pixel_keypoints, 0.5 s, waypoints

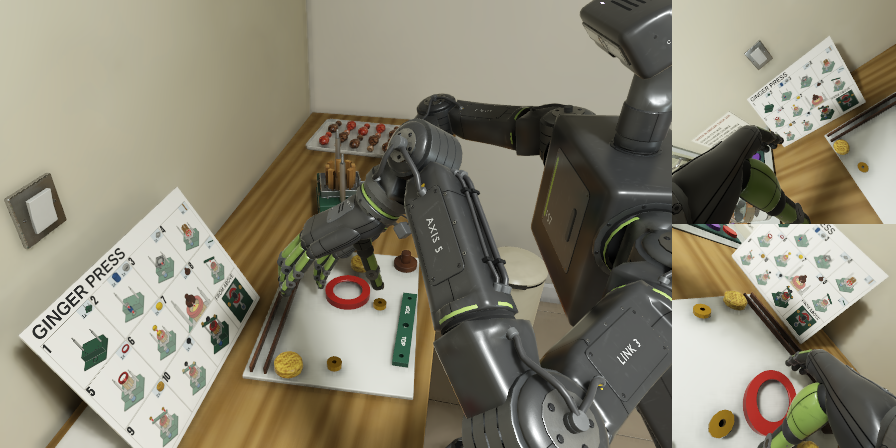R 28 120 1083, 1 85 53, -99 10 -14, 96, tips 15 -16 122, 21 109 122, 4 110 124, -12 110 120, -28 108 100. L -3 76 681, 1 84 54, 99 4 -9, 96, tips 15 12 123, 21 -106 124, 4 -106 125, -13 -107 122, -28 -104 102. Base. Camera 736, -1 -84 -54

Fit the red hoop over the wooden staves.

R512521507t500500500i500500501m500500500r500500499 L495467500539585500455578500 B500500500
